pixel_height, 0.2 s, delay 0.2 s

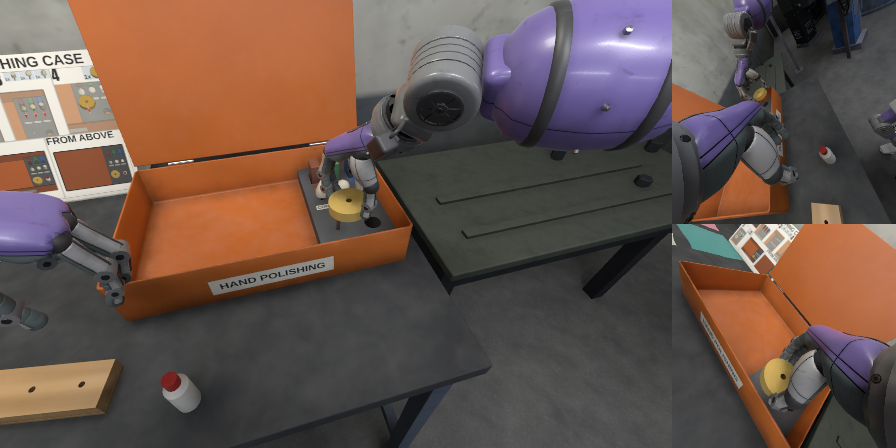R 19 302 366, 1 100 -1, -69 1 72, 51, tips 15 13 124, 23 79 125, 6 79 125, -10 43 56. L -242 251 156, 0 100 0, -87 0 -50, 46, tips 15 -16 125, 24 -78 126, 6 -77 125, -10 -40 66. Base. Head -12 44. Camera 454, 0 69 72, 100 0 0

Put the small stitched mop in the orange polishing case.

R338191128501507500485t501517498i499492499m500492498r500500500 L072302203500500500499t500500500r500500499 B500500500 E500500
